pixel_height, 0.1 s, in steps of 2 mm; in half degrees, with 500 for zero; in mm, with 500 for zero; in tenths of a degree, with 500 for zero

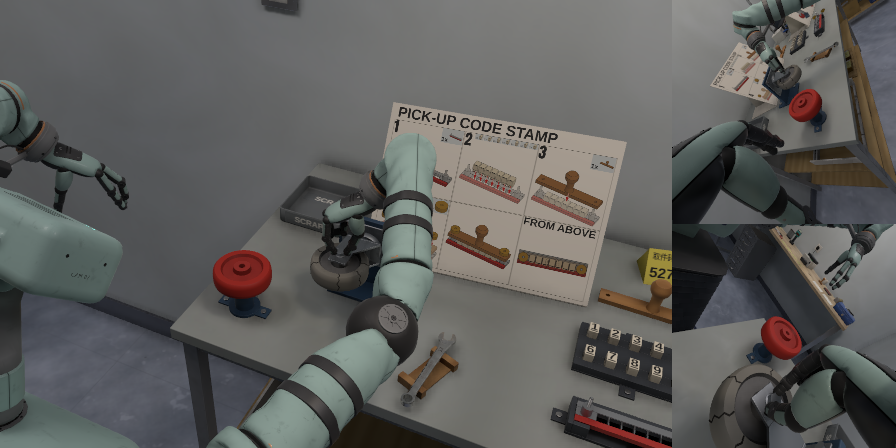R 30 698 860, 0 100 0, -99 0 14, 2, tips 13 29 104, 14 50 105, 6 38 52. L -373 626 864, 0 100 0, -96 0 -27, 81, tips 13 10 103, 18 -89 104, 3 -90 105. Base. Camera 1682, 2 60 80, 100 -3 0

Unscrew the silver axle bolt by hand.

R340249492500504500498t500504498i500495498m500500500 L089206528t500500500i500500500 B500500500
